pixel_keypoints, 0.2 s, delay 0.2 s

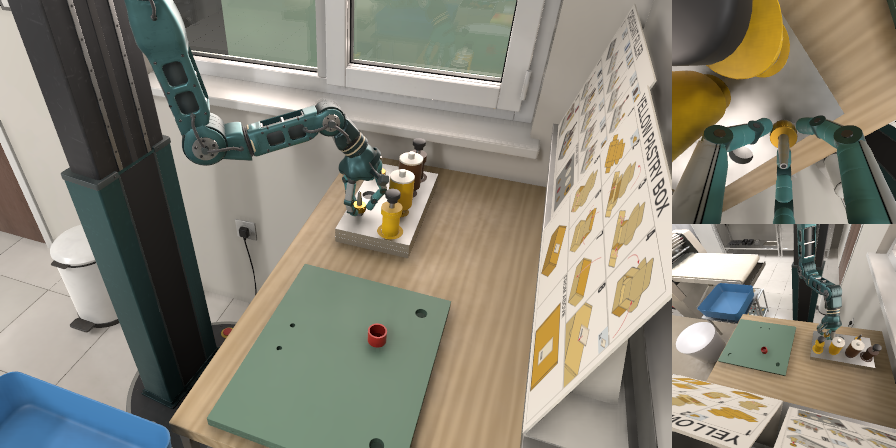R 56 -46 1265, 1 79 61, -100 2 -1, 34, tips 0 -25 152, 22 13 152, -23 13 152. Base. Camera 810, -1 -79 -61

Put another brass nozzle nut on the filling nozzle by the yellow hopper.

R523406500531474494513466506t500501500i496498501m502498501 B500500500
